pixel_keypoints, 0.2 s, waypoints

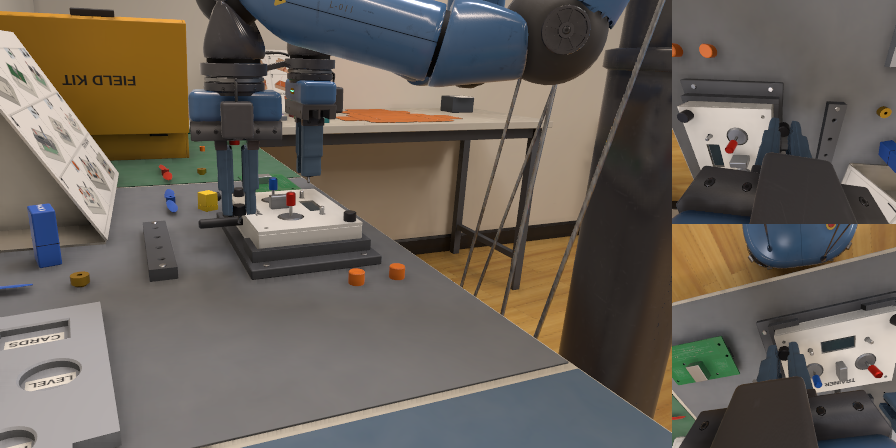R -40 -86 781, -3 95 30, 33 29 -90, 14. L -111 -25 601, -2 95 30, -98 5 -21, 15. Base. Camera 238, 3 -95 -30

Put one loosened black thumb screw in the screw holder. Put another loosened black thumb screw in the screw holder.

R466263485464389483467394490 L387310497379471508403473486 B500500500
